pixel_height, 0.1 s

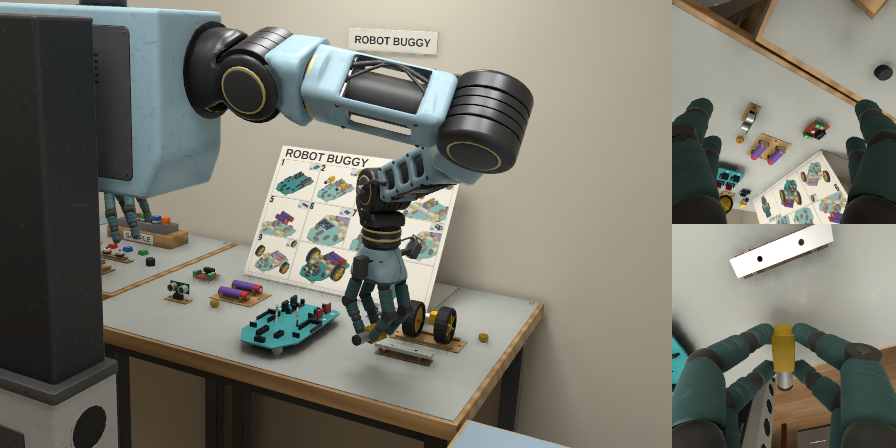R 81 456 1114, -1 100 0, 70 1 -71, 13, tips 19 -15 130, 19 14 130, -19 14 130, -19 -14 130. L -385 403 1455, 25 97 1, -5 0 100, 112, tips 19 66 131, 19 -66 131, -19 -66 131, -19 66 131. Base. Camera 534, 1 25 97, 100 -4 0

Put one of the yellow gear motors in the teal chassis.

R347301103500491500487t500516493i500474487m500473486r500526486 L132225130 B500500500
